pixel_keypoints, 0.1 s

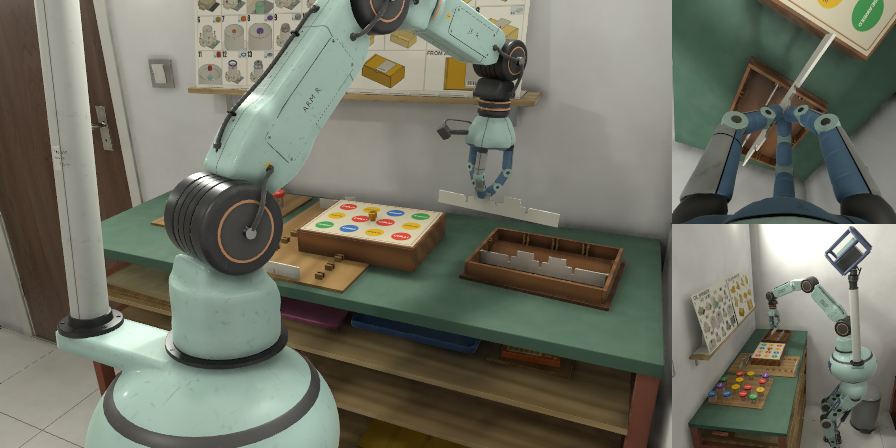R 294 -67 1137, -2 93 36, 53 -29 80, 0, tips 0 -10 146, 5 4 146, -6 4 146. Base. Camera 535, -5 -93 -37

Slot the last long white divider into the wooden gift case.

R681361495672452498674449493t500511494i487492492m513492492 B500500500
